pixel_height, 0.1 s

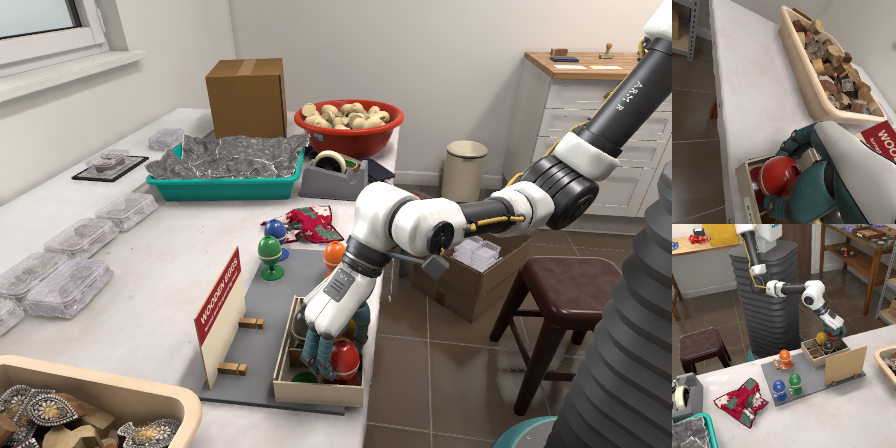R 0 471 401, 3 100 0, -77 2 -64, 40, tips 16 18 124, 24 73 125, 7 73 125, -11 42 56, -22 42 51. Base. Camera 546, -1 52 85, 100 2 0

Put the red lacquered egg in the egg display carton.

R340356076500500500485t500506499i500497500m500498500r500500500l500500500 B500500500
